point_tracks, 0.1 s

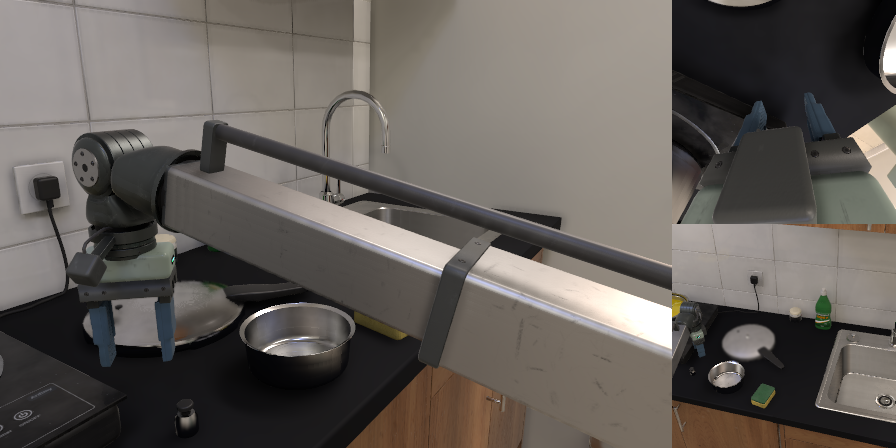R -231 146 585, 1 97 26, 98 -5 16, 56. Camera 366, -1 -97 -26
0: (125.4, 250.5, 0.554)
1: (102.8, 351.2, 0.579)
2: (171.1, 345.2, 0.592)

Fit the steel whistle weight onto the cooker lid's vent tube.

0: (135.4, 254.2, 0.541)
1: (111.8, 357.0, 0.567)
2: (181.4, 350.7, 0.579)
